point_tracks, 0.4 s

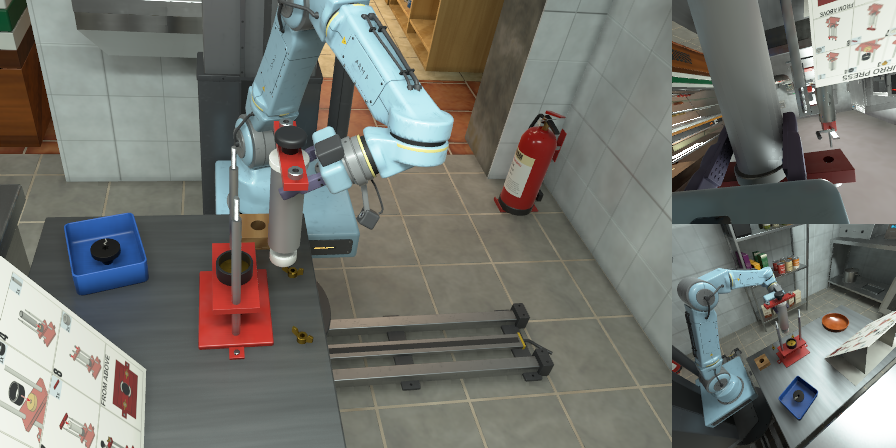R -66 -49 848, -92 37 13, 15 65 -75, 49. Camera 804, 11 -76 -65
0: (367.3, 154.6, 0.832)
1: (285.2, 173.4, 0.874)
2: (289.9, 203.6, 0.822)

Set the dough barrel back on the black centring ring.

0: (360.9, 149.5, 0.838)
1: (279.9, 169.8, 0.877)
2: (283.5, 195.6, 0.833)
